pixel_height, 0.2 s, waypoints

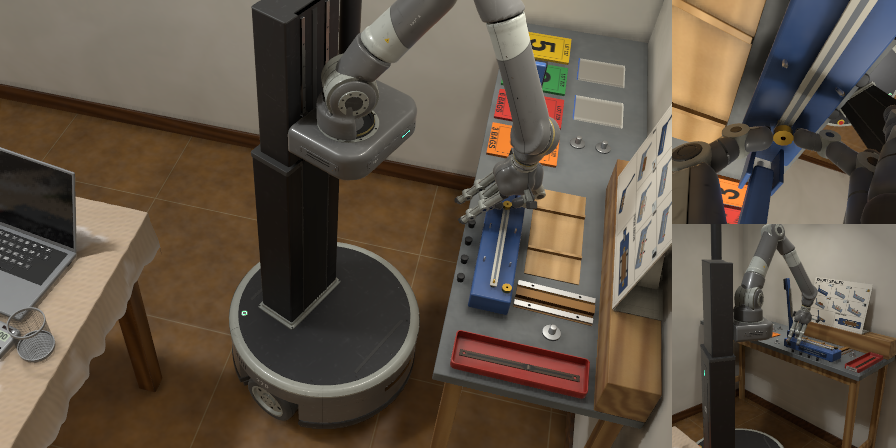R 450 1423 1369, -3 98 17, -99 0 -14, 21, tips 0 -24 157, 30 115 165, 0 20 160, -30 110 169. Base. Camera 1495, 2 74 67, 100 -2 0

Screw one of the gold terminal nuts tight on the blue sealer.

R505206072500468500483t500503499i500508493m500495498r500514489 B500500500
